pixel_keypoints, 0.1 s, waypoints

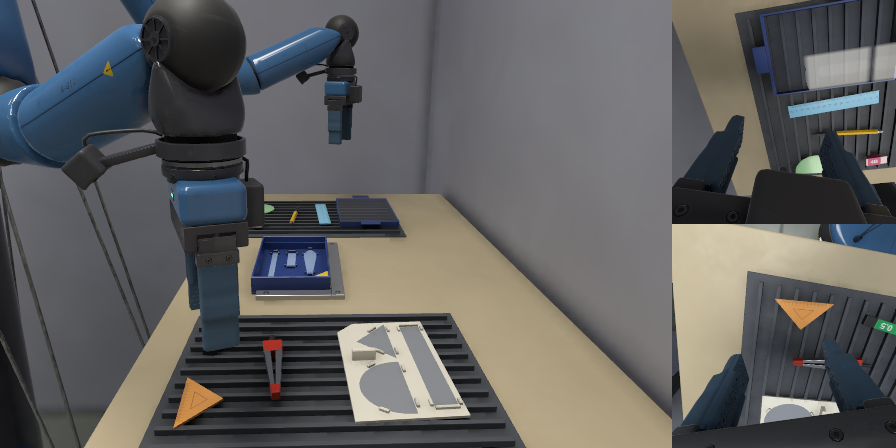R -108 77 453, -1 96 28, -38 -27 88, 70. L 10 -201 1192, -1 96 29, -28 27 -92, 73. Base. Camera 317, 1 -96 -29

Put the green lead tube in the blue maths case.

R362437527385665531359605520 L502291498494375499509368497 B500499500
